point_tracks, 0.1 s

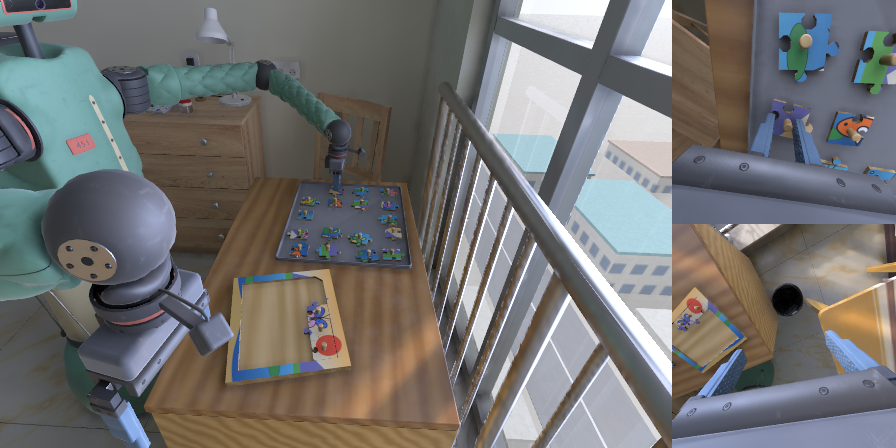R -176 174 407, -2 82 57, -26 54 -80, 110. L 4 -143 1404, -2 82 56, -14 56 -82, 26. Base. Camera 702, 2 -83 -56
0: (143.7, 305.6, 0.339)
1: (205.4, 336.2, 0.459)
2: (131.4, 443.5, 0.355)
10: (336.9, 155.2, 1.337)
11: (335.3, 187.9, 1.385)
12: (336.9, 182.0, 1.423)
base: (0.000, 0.000, 0.000)

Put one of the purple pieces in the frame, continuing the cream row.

0: (143.4, 305.6, 0.339)
1: (205.3, 336.3, 0.459)
2: (131.3, 443.6, 0.355)
10: (336.9, 155.2, 1.336)
11: (335.7, 186.2, 1.395)
12: (336.5, 183.6, 1.412)
